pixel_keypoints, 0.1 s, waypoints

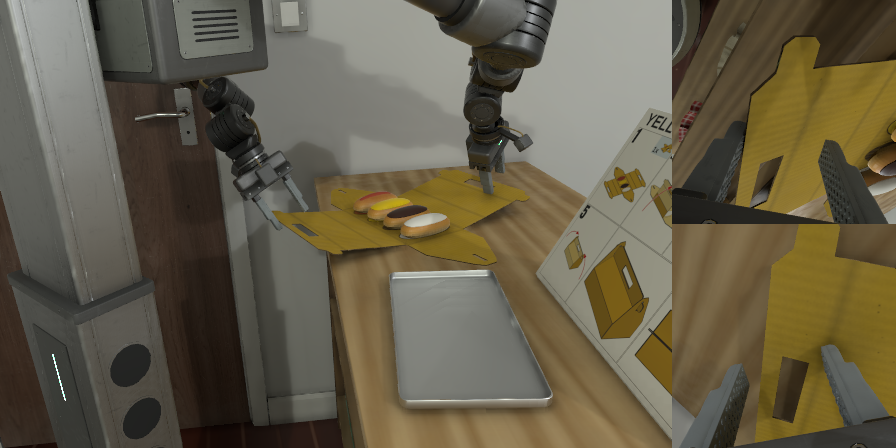R 346 -101 1237, 30 66 69, -51 72 -47, 56. L -94 -18 1149, 55 81 19, 77 -58 26, 56. Base. Camera 422, -5 -93 -35

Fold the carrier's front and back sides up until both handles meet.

R651368506664413505644445514 L420412500468469500439501500 B500500500
